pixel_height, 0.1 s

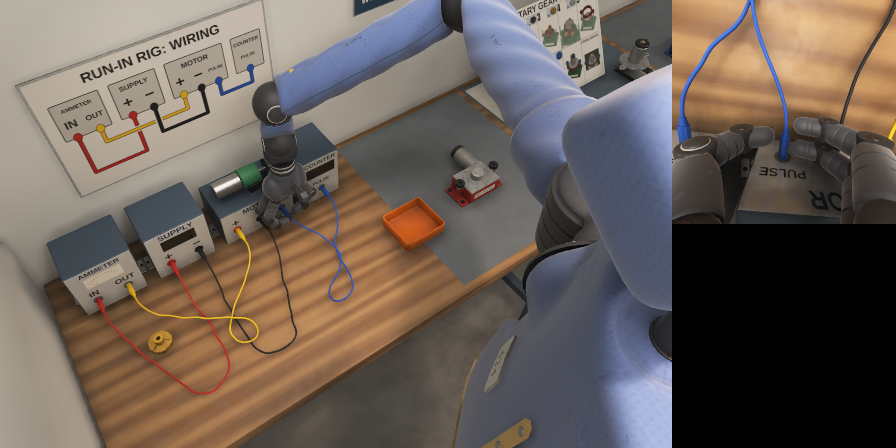R -149 1107 898, -1 100 1, -80 -1 -60, 20, tips 0 -22 158, 15 20 160, -15 21 160. Base. Camera 1142, -2 79 62, 100 3 0

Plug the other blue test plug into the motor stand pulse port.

R288215036500500500498t500501500i500500500m500499500 B500500500
